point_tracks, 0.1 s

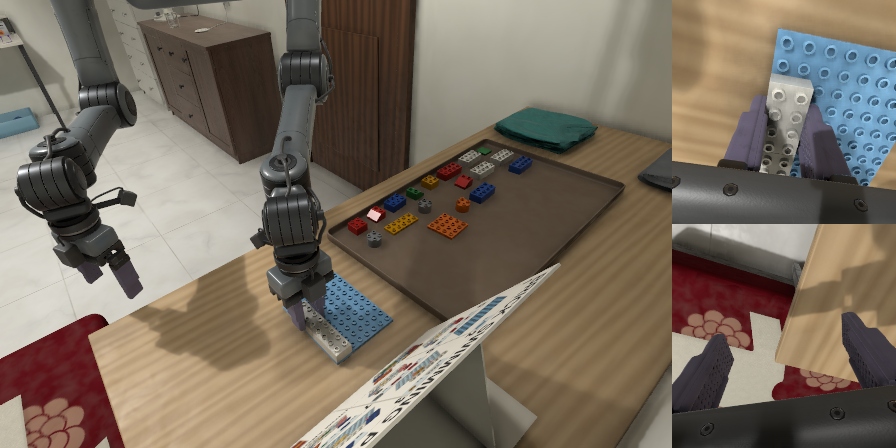R -404 104 705, 7 79 61, 91 20 -36, 94. L -49 158 677, 7 79 61, 77 -43 47, 30. Base. Camera 560, -7 -79 -61
0: (80.5, 228.8, 0.631)
1: (90.3, 272.5, 0.725)
2: (134.5, 288.7, 0.684)
10: (297.9, 263.7, 0.604)
11: (318.5, 306.0, 0.689)
12: (295.2, 321.8, 0.666)
base: (0.000, 0.000, 0.000)

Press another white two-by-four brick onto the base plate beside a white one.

0: (80.3, 228.7, 0.631)
1: (90.1, 272.4, 0.725)
2: (134.3, 288.6, 0.684)
10: (297.9, 264.2, 0.604)
11: (320.9, 304.6, 0.692)
12: (292.4, 323.8, 0.663)
